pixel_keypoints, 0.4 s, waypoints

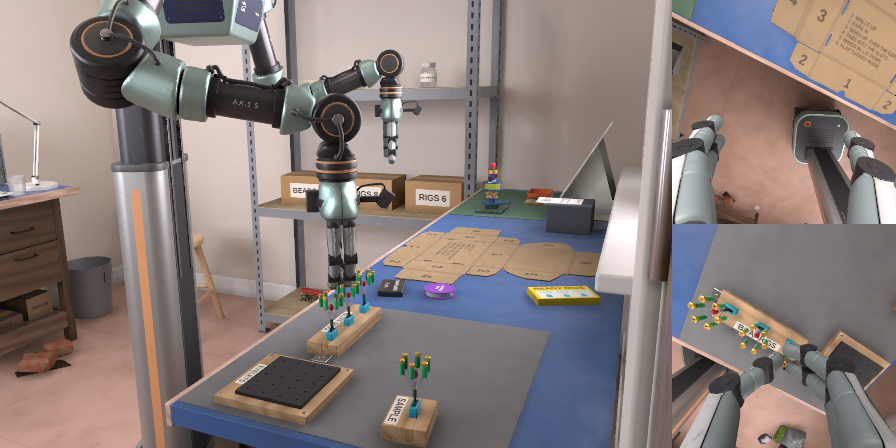R 5 79 909, 3 98 22, 14 21 -97, 0, tips 0 -9 145, 12 7 146, -12 9 147. L 147 -183 1607, 3 98 22, -7 22 -97, 126, tips 0 75 145, 12 -74 147, -12 -74 147. Base. Camera 389, -3 -97 -22

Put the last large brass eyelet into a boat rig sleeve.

R500466501501580501503586501t500501500i500500501m500497499 L554327500554401500553391500 B500500500
